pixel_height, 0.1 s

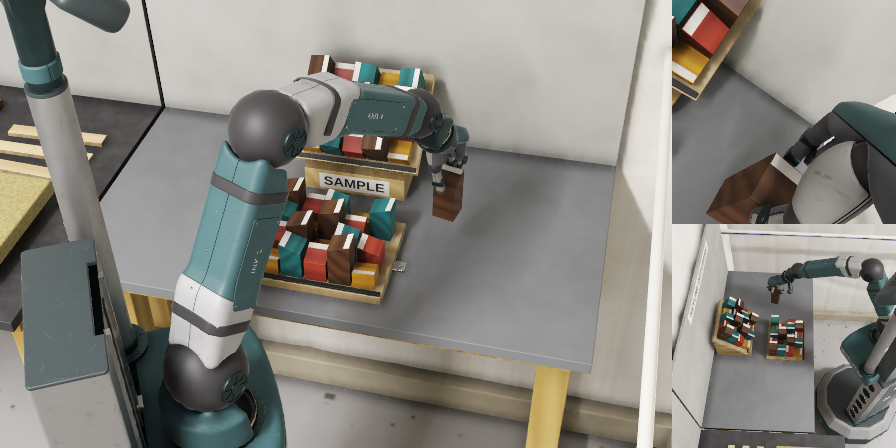R 147 1104 1356, 5 100 -3, 57 -1 82, 22, tips 16 21 124, 15 71 125, 7 45 64. Base. Camera 1270, -3 66 75, 100 4 0

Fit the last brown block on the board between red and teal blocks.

R413172182499490501484t501516497i502484496m500500500
